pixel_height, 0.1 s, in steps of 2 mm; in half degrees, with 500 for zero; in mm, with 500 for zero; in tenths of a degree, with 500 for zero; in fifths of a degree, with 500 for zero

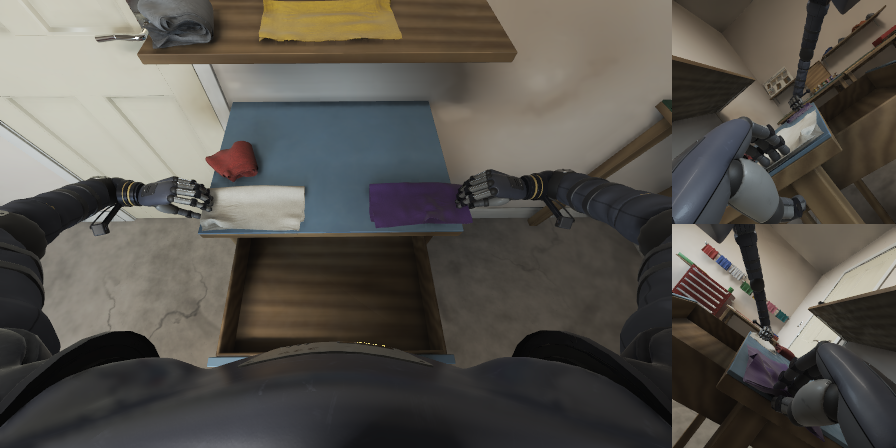R 328 567 359, -71 70 -1, -70 -71 -1, 0, tips 15 42 125, 21 59 125, 4 55 127, -13 52 122, -28 51 109. L -353 585 352, 69 72 1, -72 69 0, 50, tips 15 -14 125, 21 -80 125, 4 -79 126, -12 -80 122, -27 -82 109. Base. Head 0 62. Camera 1376, 0 88 47, 100 0 0

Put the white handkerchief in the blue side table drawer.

R462204404500500500500t501516494i500493498m501493497r500499499l500500500 L200210395500500498499t500500500i500500500m500500500r500500500l500500500 B500500500
